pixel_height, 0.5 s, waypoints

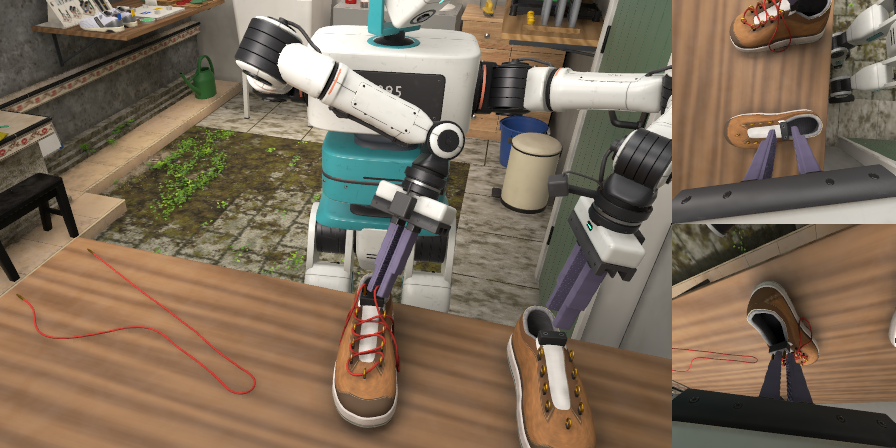R 80 561 675, -36 84 -42, 74 -2 -68, 9. L 342 535 591, -17 99 2, 9 0 100, 28. Base. Camera 695, 1 54 84, 100 -1 0

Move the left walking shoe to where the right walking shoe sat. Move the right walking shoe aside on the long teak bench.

R383275152500500501501 L560310160500500500500 B500500500
